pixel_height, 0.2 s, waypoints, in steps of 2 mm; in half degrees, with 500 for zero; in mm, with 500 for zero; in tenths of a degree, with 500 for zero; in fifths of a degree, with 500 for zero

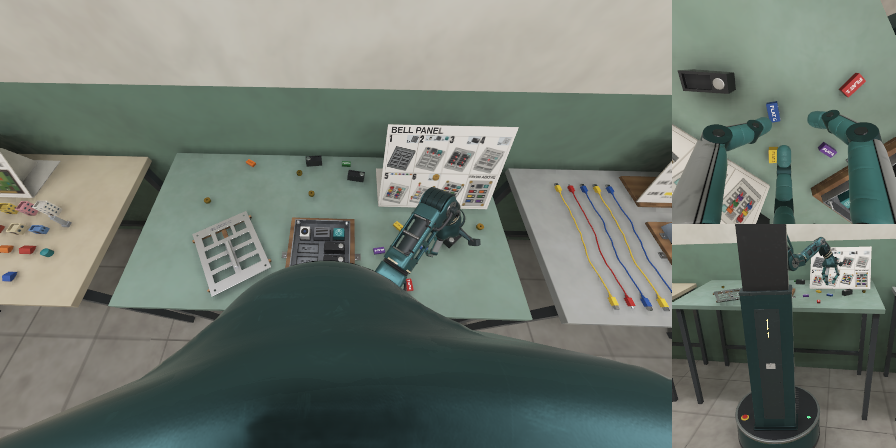R 301 714 321, -2 100 -3, -97 -3 -25, 45, tips 0 -26 153, 35 20 153, -22 13 152. Base. Head -7 62. Camera 1664, 0 88 47, 100 0 0

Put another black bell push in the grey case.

R445235473501504500499t500499500i500500500m500500500 B500500500
